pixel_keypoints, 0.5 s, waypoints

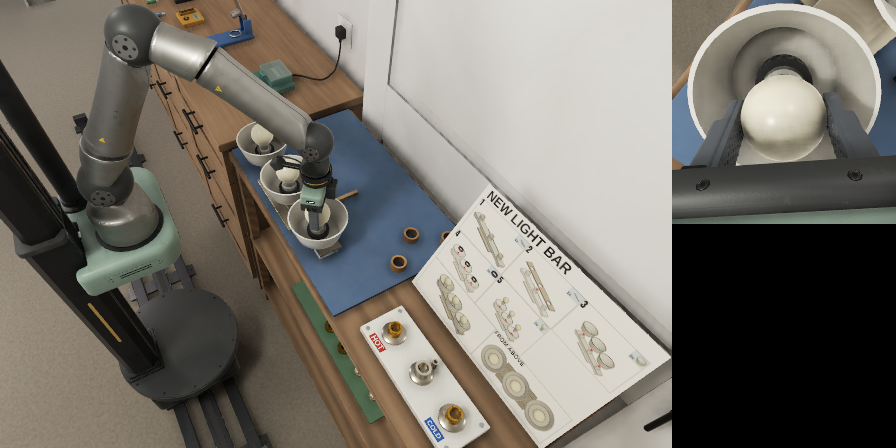R -43 -23 1096, -1 62 78, 19 -77 61, 58. Base. Camera 953, 1 -62 -78

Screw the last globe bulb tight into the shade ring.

R479431500466490515495478486
